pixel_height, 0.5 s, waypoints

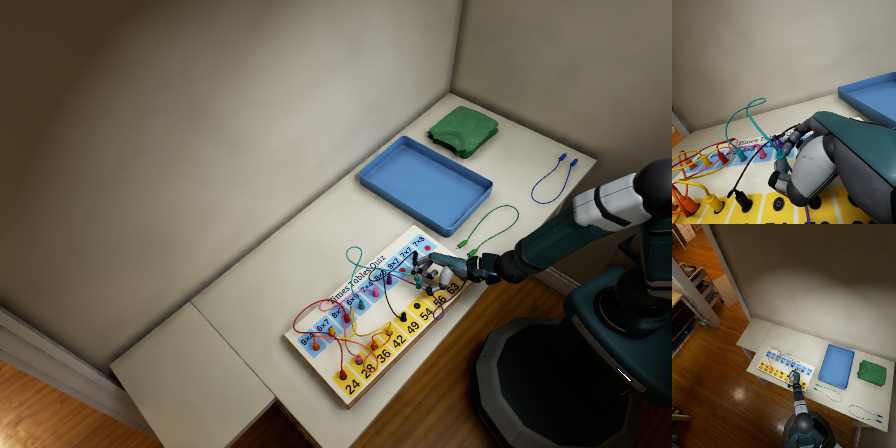R 129 989 551, -76 52 -40, -47 0 88, 2, tips 19 35 107, 20 58 108, 6 45 63. Base. Camera 1098, -6 79 61, 100 8 0

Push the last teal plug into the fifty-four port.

R415300081506491500498t501518488i502483489m500500500 B500500500
